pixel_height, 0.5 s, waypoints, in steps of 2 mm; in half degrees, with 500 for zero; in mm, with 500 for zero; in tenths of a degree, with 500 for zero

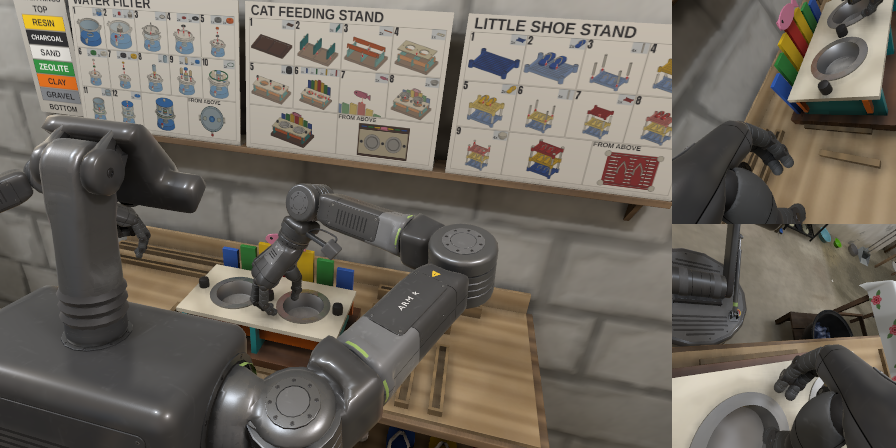R -87 592 780, 13 96 26, -85 25 -47, 36, tips 15 21 124, 23 72 125, 6 72 126, -10 41 64, -21 39 58. L -437 560 892, 1 100 0, -88 0 -48, 38, tips 15 -20 124, 23 -73 125, 7 -73 126, -10 -40 66, -21 -40 60. Base. Camera 1510, 2 47 88, 100 -3 0

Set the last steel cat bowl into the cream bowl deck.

R303290476497526505501t500500500i500500500m500500500r500499502l501500502 L124252475500500500500t500501500i500500500m500500500l499500500 B500500500
